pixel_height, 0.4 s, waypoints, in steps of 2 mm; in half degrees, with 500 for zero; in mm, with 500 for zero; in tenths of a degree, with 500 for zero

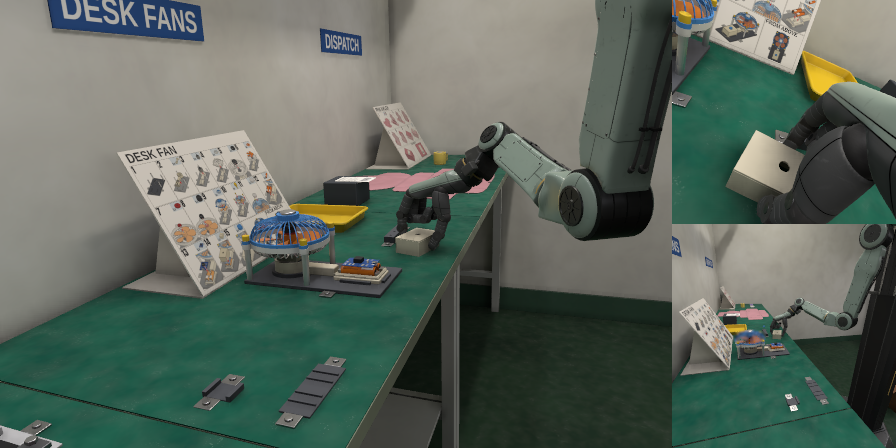R 162 328 1107, -25 97 -6, -77 -16 62, 34, tips 19 19 149, 19 91 150, 8 52 81, -14 49 73. Base. Camera 1156, -1 25 97, 100 6 0

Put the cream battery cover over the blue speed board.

R417231420500500500485t501515498i502485498m500501496r500502496 B500500500
